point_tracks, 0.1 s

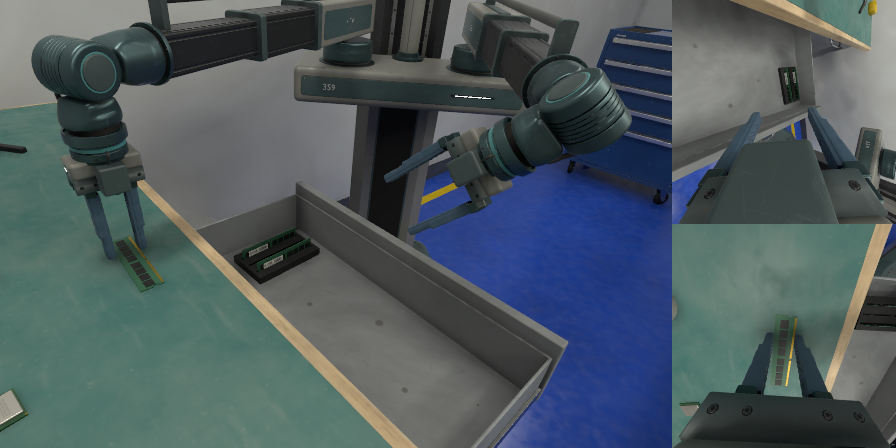R -298 29 584, -5 84 54, 75 -32 58, 30. L 99 -32 582, -64 34 69, -40 -91 8, 70. Camera 1229, 5 -84 -54
0: (103.4, 165.7, 0.520)
1: (105.3, 249.8, 0.569)
2: (142.2, 237.5, 0.598)
10: (479.8, 163.0, 0.499)
11: (391.8, 171.8, 0.586)
12: (418.1, 229.8, 0.578)

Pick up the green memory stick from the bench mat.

0: (102.9, 163.7, 0.518)
1: (108.7, 247.0, 0.570)
2: (138.5, 237.2, 0.594)
10: (480.5, 161.7, 0.498)
11: (392.1, 170.6, 0.584)
12: (418.5, 228.7, 0.577)
